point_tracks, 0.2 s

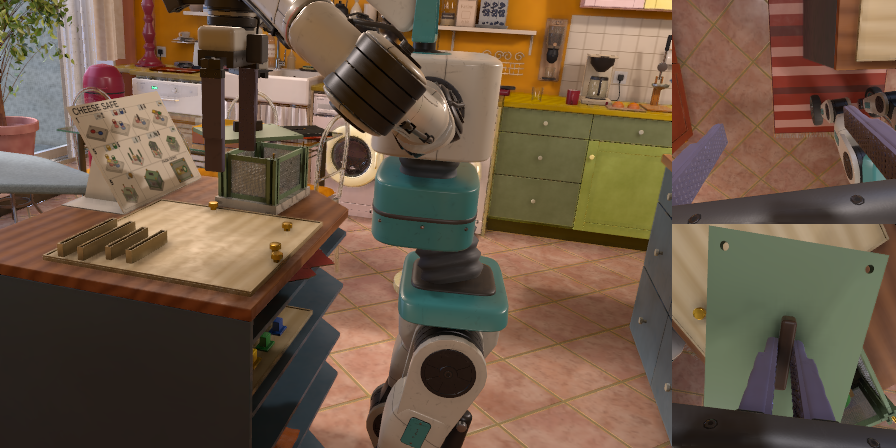R -218 -245 1523, -5 95 32, -53 -30 79, 15. L -144 -101 859, -5 95 32, 16 -31 94, 128. Base. Camera 1356, 5 -95 -32
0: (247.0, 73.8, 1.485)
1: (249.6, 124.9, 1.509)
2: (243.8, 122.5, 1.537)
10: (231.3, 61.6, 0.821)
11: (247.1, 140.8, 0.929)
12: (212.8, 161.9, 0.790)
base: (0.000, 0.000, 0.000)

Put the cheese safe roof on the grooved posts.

0: (251.6, 68.1, 1.511)
1: (254.2, 118.1, 1.540)
2: (248.1, 116.5, 1.559)
10: (231.4, 61.6, 0.821)
11: (247.2, 140.8, 0.929)
12: (212.9, 161.8, 0.790)
